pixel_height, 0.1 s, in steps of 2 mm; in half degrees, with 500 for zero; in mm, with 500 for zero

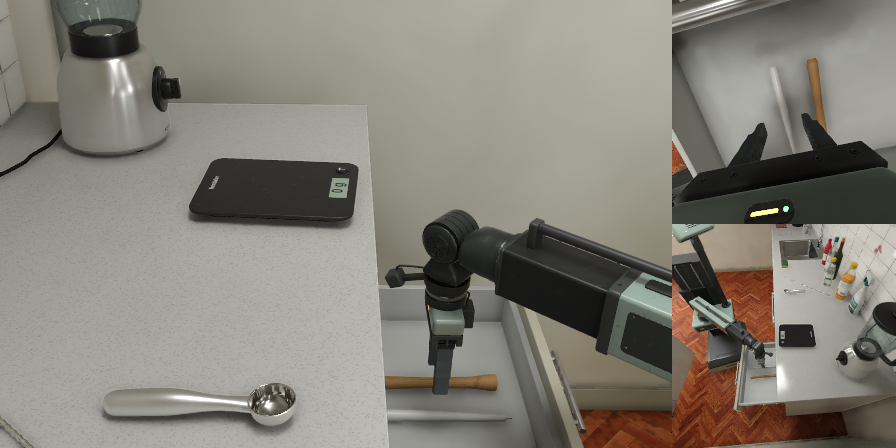R 173 836 988, 0 100 0, 1 0 100, 60. Camera 1418, 0 49 87, 100 -1 0

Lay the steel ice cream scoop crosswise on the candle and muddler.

R438360302
